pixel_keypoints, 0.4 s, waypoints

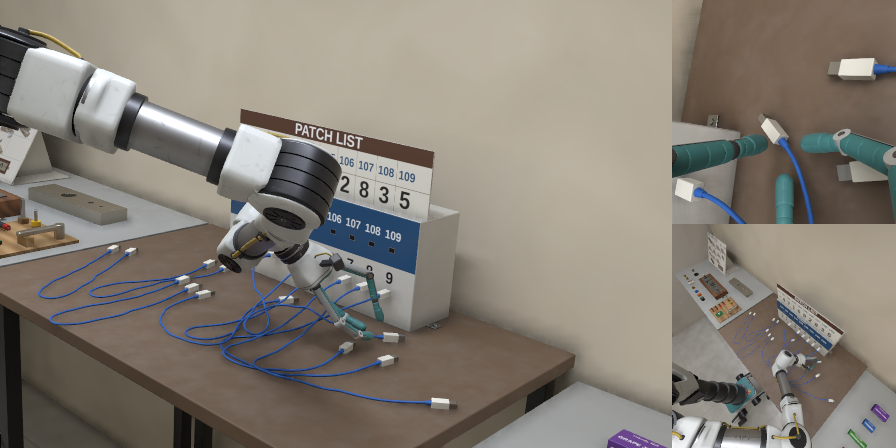R 60 185 1591, 63 67 40, -73 69 0, 32, tips 0 -22 199, 19 11 200, -19 12 200. Base. Camera 646, 7 -96 -28

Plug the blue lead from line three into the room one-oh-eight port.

R491554504545607495522636498t500500500i500500500m500500500 B500500500
